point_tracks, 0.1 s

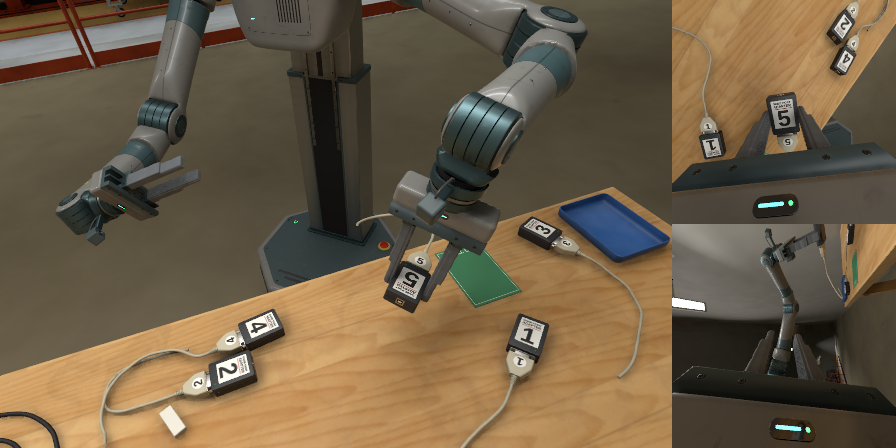R -285 -101 814, 92 -31 -25, 37 42 83, 36. L 111 87 646, -20 73 65, -88 -43 22, 49. Camera 645, -7 -75 -65
0: (134.3, 190.4, 0.845)
1: (174.8, 161.6, 0.791)
2: (194.4, 177.1, 0.838)
10: (436.6, 222.5, 0.567)
11: (387.9, 270.6, 0.653)
12: (429.9, 291.6, 0.638)

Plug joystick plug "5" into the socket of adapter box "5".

0: (134.4, 190.4, 0.845)
1: (174.8, 161.6, 0.791)
2: (194.4, 177.1, 0.838)
10: (444.1, 248.1, 0.579)
11: (411.1, 295.3, 0.670)
12: (446.5, 313.1, 0.646)
